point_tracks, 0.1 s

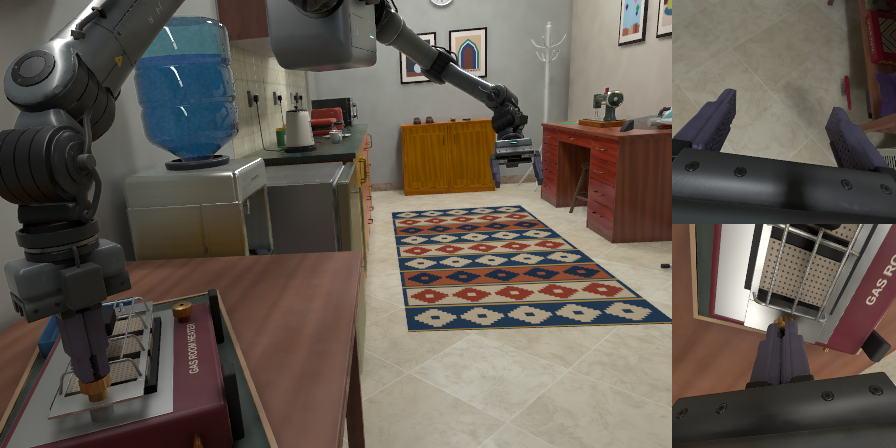R -256 146 493, 8 96 26, 69 -24 69, 5. L 476 -114 1234, -5 84 -54, -98 6 18, 94. Base. Camera 378, -8 -96 -25
0: (64.0, 254.3, 0.463)
1: (76.6, 368.8, 0.485)
2: (102.0, 358.1, 0.502)
10: (510.8, 144.5, 1.298)
11: (494.9, 180.8, 1.244)
12: (541.0, 177.5, 1.223)
base: (0.000, 0.000, 0.000)

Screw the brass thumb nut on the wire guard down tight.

0: (66.8, 259.7, 0.465)
1: (77.4, 372.3, 0.489)
2: (106.7, 363.8, 0.502)
10: (511.0, 144.3, 1.299)
11: (495.1, 180.6, 1.245)
12: (541.1, 177.3, 1.224)
